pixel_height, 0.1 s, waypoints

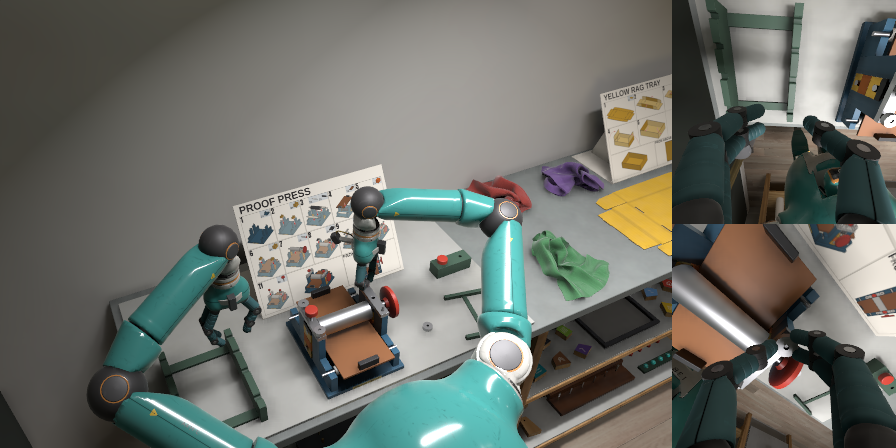R 64 1017 1048, 0 100 1, 28 -1 96, 13, tips 0 -15 144, 12 14 145, -12 16 145. L -215 956 837, 0 100 -1, 90 0 44, 42, tips 0 30 145, 12 -29 147, -12 -29 147. Base. Camera 1177, 0 63 78, 100 0 0

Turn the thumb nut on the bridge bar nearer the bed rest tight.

R363280161500556500487t500525486i500481492m500480492 L232331221501500499500i500500500m500500500 B500500500
